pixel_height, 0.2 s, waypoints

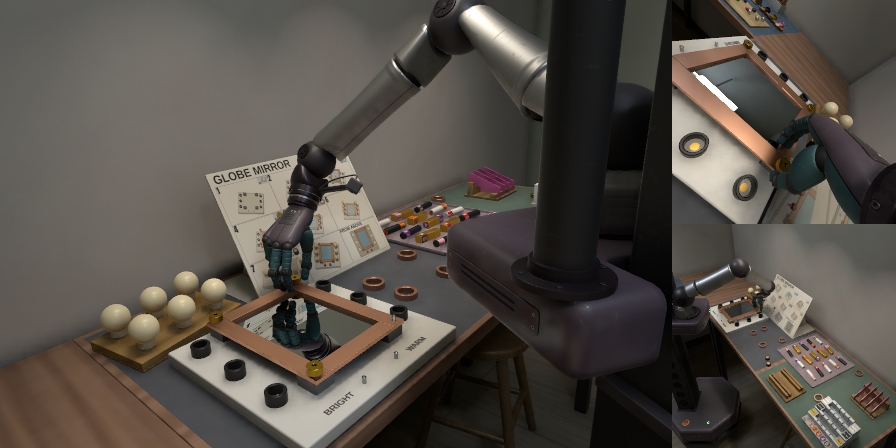R -96 372 828, 0 100 0, -54 0 -84, 41, tips 14 18 125, 24 74 125, 7 75 126, -10 40 66, -21 39 60. Base. Camera 436, -2 31 95, 100 6 0

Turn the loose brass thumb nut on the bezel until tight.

R294276065500500500499t502501500i499501500m500500500r500500500l500500500 B500500500
